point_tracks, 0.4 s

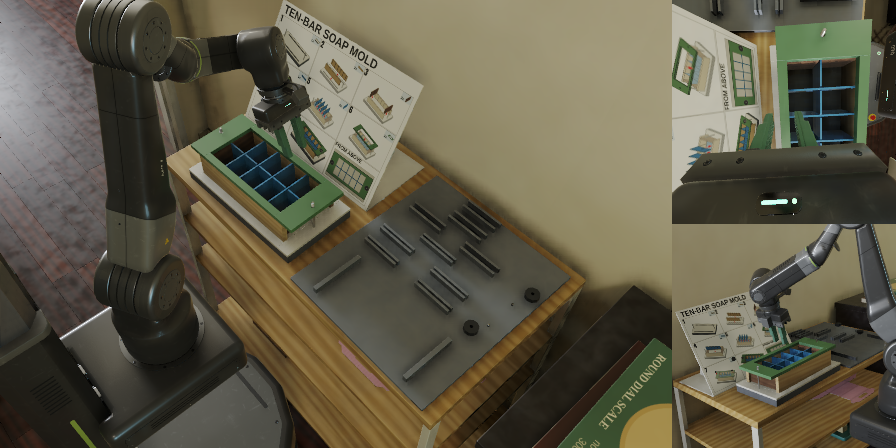R -88 -163 1379, 22 76 62, -70 56 -44, 30. Base. Camera 1824, 0 -63 -78
0: (277.4, 95.3, 1.305)
1: (301.8, 139.4, 1.390)
2: (284.6, 151.5, 1.368)
base: (0.000, 0.000, 0.000)

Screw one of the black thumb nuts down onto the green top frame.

0: (307.6, 118.2, 1.250)
1: (334.1, 158.1, 1.341)
2: (315.2, 175.7, 1.315)
